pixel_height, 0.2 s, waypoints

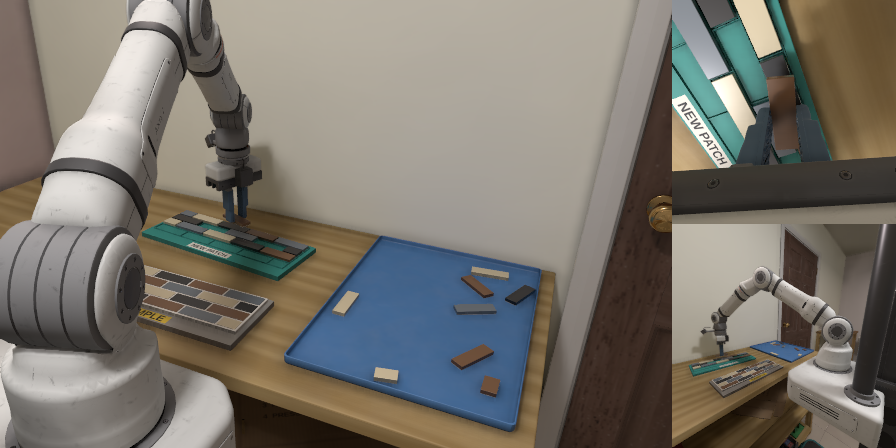R -197 496 1109, 1 100 0, 70 -1 71, 21. Base. Camera 549, 2 42 91, 100 -4 0

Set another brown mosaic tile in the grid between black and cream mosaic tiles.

R214215045500471500479 B500500500
